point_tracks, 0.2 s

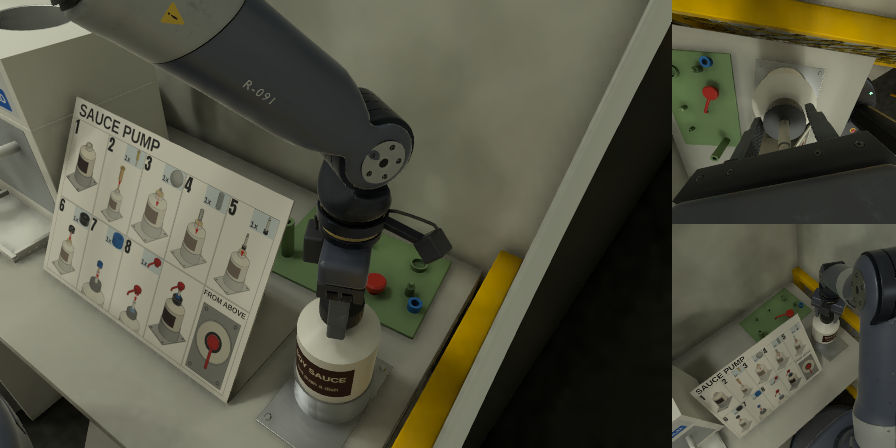R 6 94 538, -7 75 66, -15 65 -75, 61. Base. Camera 613, 7 -75 -66
0: (349.5, 227.8, 0.459)
1: (344.3, 278.0, 0.569)
2: (334.8, 331.7, 0.508)
base: (0.000, 0.000, 0.000)

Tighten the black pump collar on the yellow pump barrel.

0: (349.5, 228.2, 0.459)
1: (341.9, 282.3, 0.564)
2: (337.7, 327.1, 0.514)
